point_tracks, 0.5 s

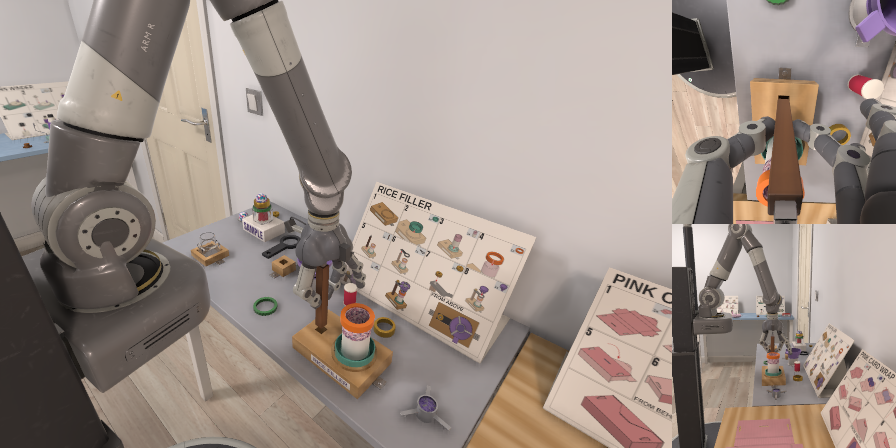R -30 152 777, -3 87 49, 67 -35 66, 14, tips 0 -20 175, 30 94 176, 0 17 177, -30 95 176. Camera 654, 3 -87 -49
0: (322.1, 247.0, 0.717)
1: (315.6, 297.5, 0.765)
2: (326.7, 289.9, 0.788)
3: (0.000, -0.020, 0.175)
4: (0.030, 0.094, 0.176)
5: (0.000, 0.017, 0.177)
6: (-0.030, 0.095, 0.176)

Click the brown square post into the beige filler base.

0: (321.3, 257.0, 0.728)
1: (317.6, 304.5, 0.781)
2: (324.0, 299.9, 0.794)
3: (0.000, -0.010, 0.170)
5: (0.000, 0.000, 0.169)
